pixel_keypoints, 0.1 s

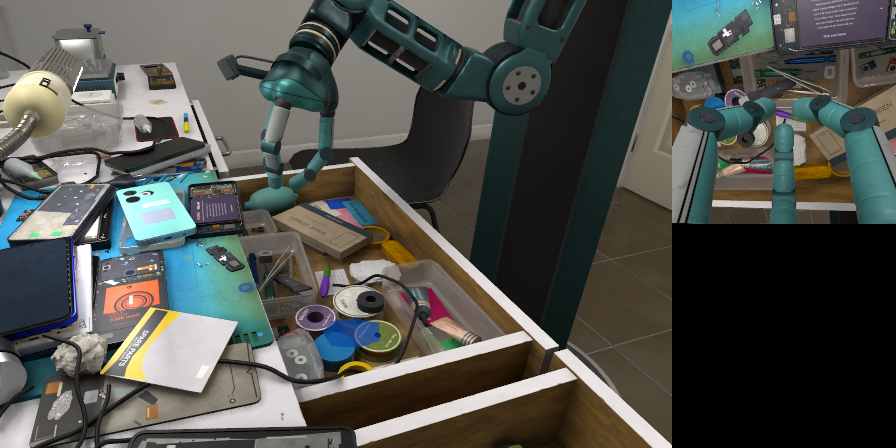R -69 -63 654, -22 94 26, 35 -18 92, 18, tips 0 -17 152, 15 9 152, -15 8 153. Camera 425, 1 -88 -48

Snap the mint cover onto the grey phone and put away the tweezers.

R465288499441427503452424496t500500500i500500500m500500500
